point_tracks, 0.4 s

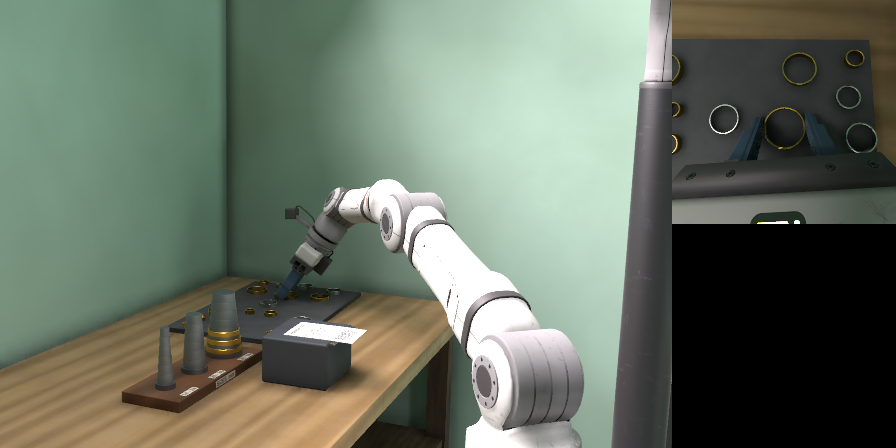R -108 142 1773, -56 79 26, 22 -16 96, 49. Base. Camera 465, 2 -99 -17
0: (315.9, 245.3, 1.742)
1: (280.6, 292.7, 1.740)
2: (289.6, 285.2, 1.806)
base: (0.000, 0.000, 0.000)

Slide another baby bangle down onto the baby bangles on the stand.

0: (314.1, 233.6, 1.723)
1: (279.0, 280.9, 1.725)
2: (287.0, 274.5, 1.784)
